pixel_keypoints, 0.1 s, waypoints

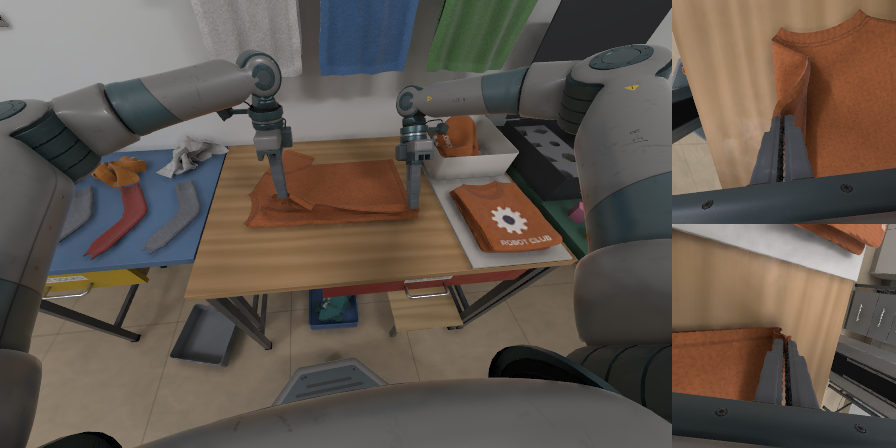R 216 -56 663, 7 96 26, 8 25 -96, 5. L -138 -81 606, 2 76 65, -10 -65 76, 4. Base. Camera 537, 0 -61 -79

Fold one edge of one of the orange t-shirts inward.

R581410459575473489579478478 L434399432445466438444471446
